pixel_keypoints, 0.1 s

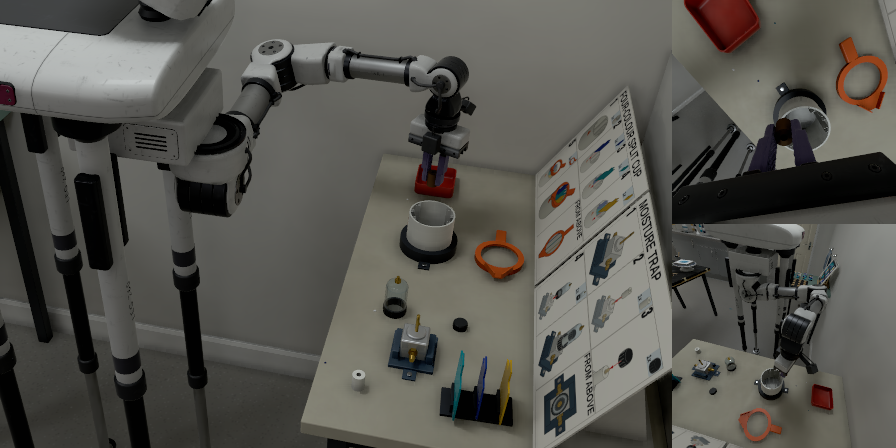R 199 -97 1649, -6 81 59, 85 35 -40, 19. Base. Camera 1037, 4 -80 -59

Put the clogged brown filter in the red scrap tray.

R604333527593405524601410528 B500500500
